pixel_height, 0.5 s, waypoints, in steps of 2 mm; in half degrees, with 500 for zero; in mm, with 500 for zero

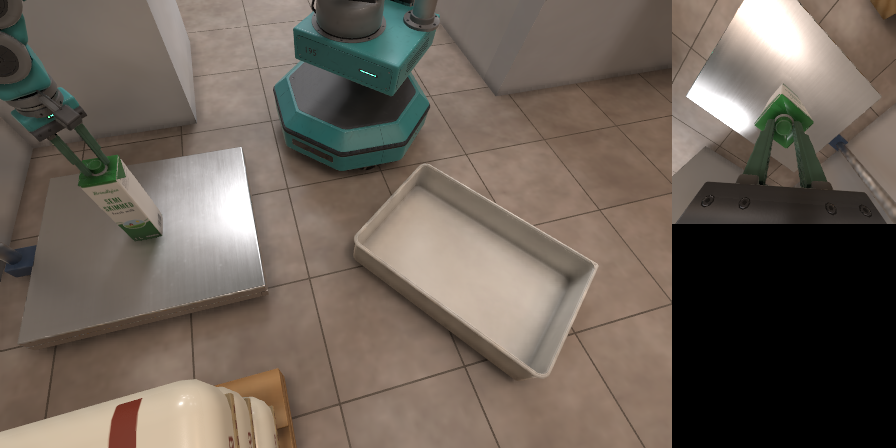R -441 508 430, 0 100 0, -63 0 -78, 26. Camera 829, 3 86 52, 100 -3 0

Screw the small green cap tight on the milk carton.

R095166156500570500474
